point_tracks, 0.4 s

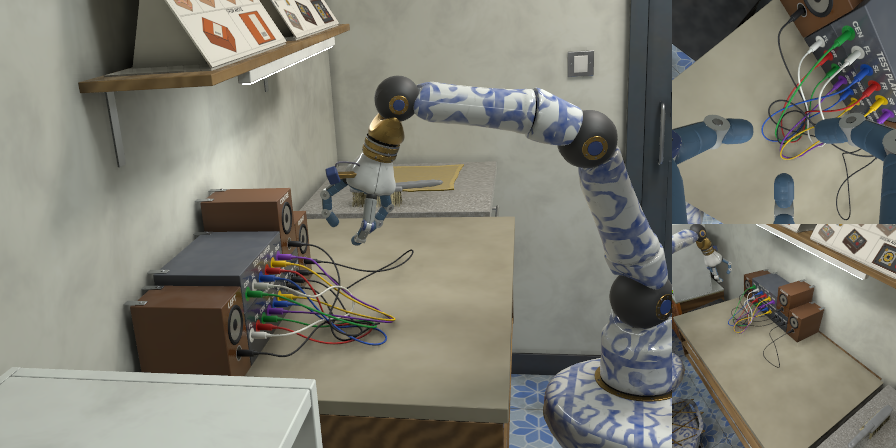R 29 14 1368, -28 86 42, -14 -47 87, 56, tips 0 -36 137, 31 18 137, -31 18 137. Base. Camera 687, -8 -95 -30
0: (371.9, 169.9, 1.318)
1: (355.0, 241.4, 1.335)
2: (348.0, 220.9, 1.401)
3: (0.000, -0.036, 0.137)
4: (0.031, 0.018, 0.137)
5: (-0.031, 0.018, 0.137)
base: (0.000, 0.000, 0.000)

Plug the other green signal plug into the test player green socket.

0: (373.9, 169.6, 1.317)
1: (357.5, 241.3, 1.334)
2: (350.3, 220.8, 1.400)
